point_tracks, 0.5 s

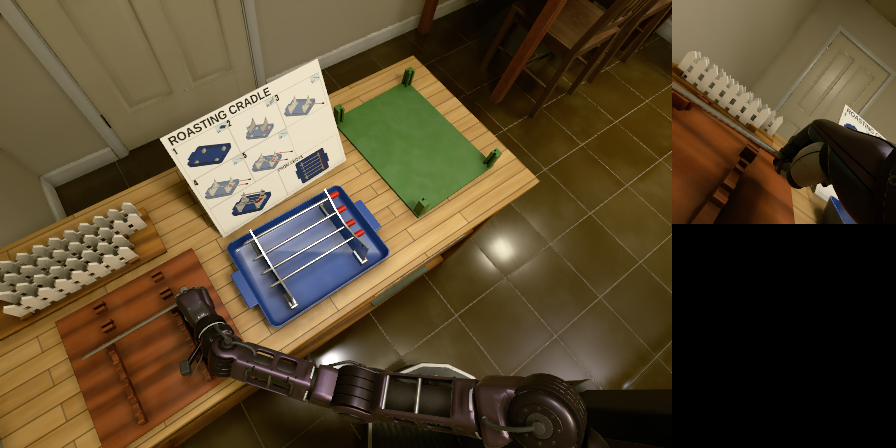R -345 175 841, -44 -2 90, -44 -87 -24, 0, tips 13 42 101, 17 46 105, 5 40 102, -8 34 52, -17 33 47. Base. Camera 1695, 6 -42 -91
0: (190.0, 310.9, 0.733)
1: (187.8, 302.2, 0.843)
2: (183.2, 295.1, 0.839)
3: (0.013, 0.042, 0.101)
4: (0.017, 0.046, 0.105)
5: (0.005, 0.040, 0.102)
6: (-0.008, 0.034, 0.052)
7: (-0.017, 0.033, 0.047)
base: (0.000, 0.000, 0.000)

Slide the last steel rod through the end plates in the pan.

0: (227.4, 282.3, 0.694)
1: (216.4, 272.2, 0.801)
2: (211.9, 264.7, 0.794)
3: (0.017, 0.066, 0.085)
4: (0.016, 0.028, 0.097)
5: (0.004, 0.031, 0.097)
6: (-0.008, 0.034, 0.049)
7: (-0.017, 0.034, 0.044)
base: (0.000, 0.000, 0.001)
